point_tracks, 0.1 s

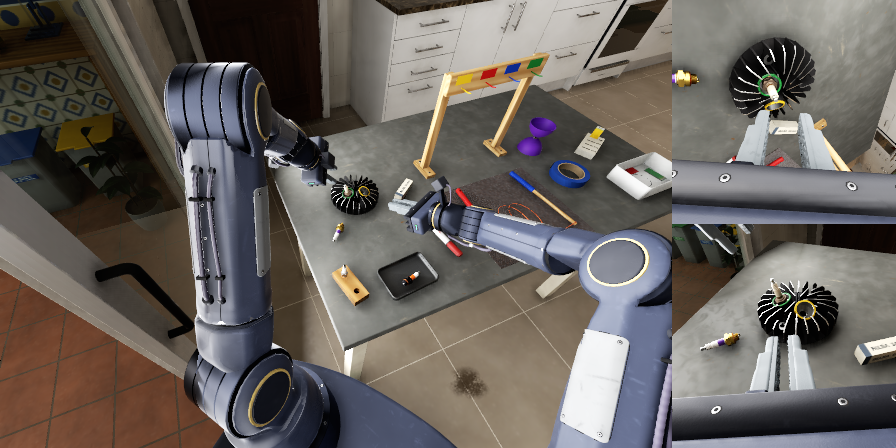R 157 -51 825, -64 -24 73, 69 -59 42, 8. L -11 -135 847, 42 17 89, 6 -99 16, 26. Camera 1532, -1 -62 -78
0: (434.1, 213.6, 0.738)
1: (391.1, 206.8, 0.820)
2: (397.5, 200.9, 0.831)
10: (309.3, 157.4, 0.740)
11: (331.4, 164.9, 0.851)
12: (330.4, 181.4, 0.844)

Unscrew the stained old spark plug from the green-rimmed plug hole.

0: (422.2, 212.0, 0.764)
1: (383.4, 205.2, 0.851)
2: (390.6, 199.9, 0.862)
10: (316.9, 153.5, 0.752)
11: (338.7, 167.1, 0.861)
12: (330.7, 181.7, 0.857)
